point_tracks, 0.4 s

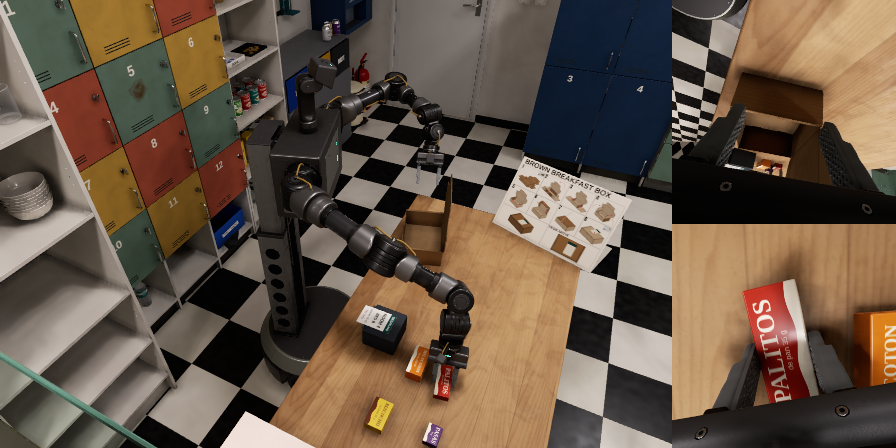R 326 472 1425, -6 92 39, -95 -17 25, 44. L 391 -180 2005, -9 99 9, 98 10 -17, 70. Base. Camera 1305, -3 -77 -64
0: (448.8, 346.3, 1.379)
1: (453.5, 381.4, 1.417)
2: (431.9, 376.1, 1.433)
10: (429.7, 152.4, 1.995)
11: (437.5, 181.7, 1.997)
12: (416.0, 179.8, 2.013)
base: (0.000, 0.000, 0.000)

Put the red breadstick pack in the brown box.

0: (449.3, 344.4, 1.374)
1: (453.5, 379.6, 1.412)
2: (433.0, 374.6, 1.427)
10: (429.7, 152.4, 1.995)
11: (437.5, 181.6, 1.998)
12: (416.1, 179.8, 2.013)
